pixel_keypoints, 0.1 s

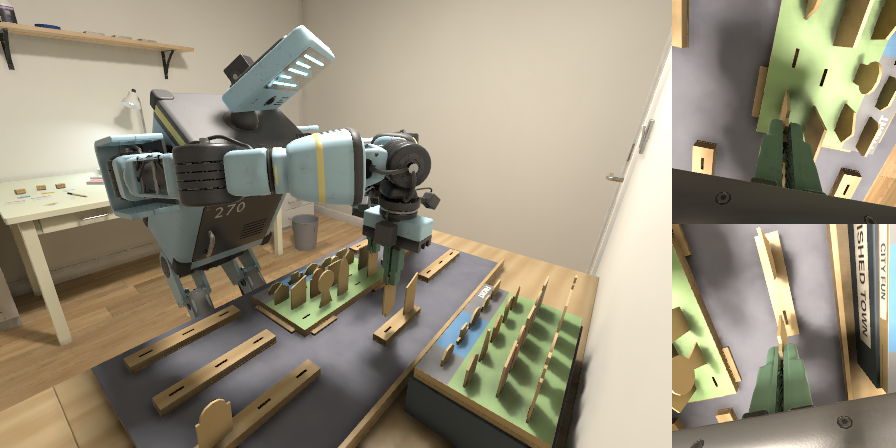R 102 96 595, -3 93 36, 76 25 -60, 2. L 93 55 799, -3 93 36, -76 -26 60, 5. Base. Camera 444, 3 -93 -36

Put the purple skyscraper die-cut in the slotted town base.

R548456485539549483546554489 L540456495532524498543529493
